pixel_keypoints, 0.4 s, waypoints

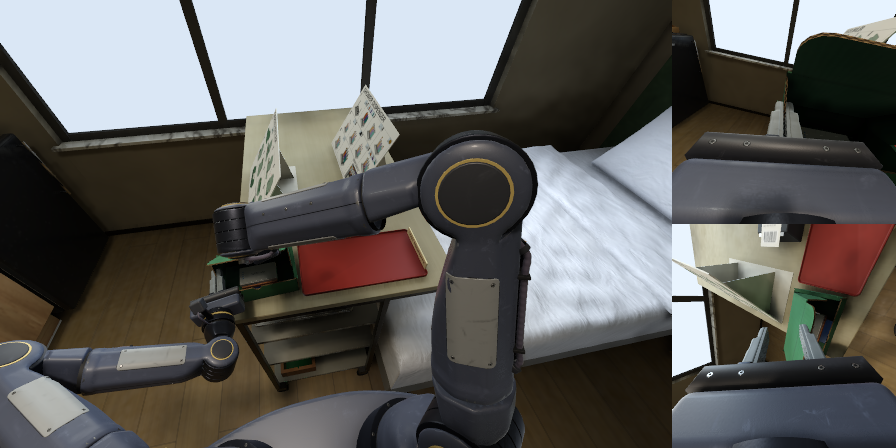R -161 23 634, -8 6 99, 42 91 -2, 44. L -309 133 727, -32 -64 70, 94 -29 16, 2. Base. Head -12 47. Camera 727, 0 -68 -73

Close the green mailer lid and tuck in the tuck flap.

R399505530408497526412537516 L382634501385574501379576502 B500500500
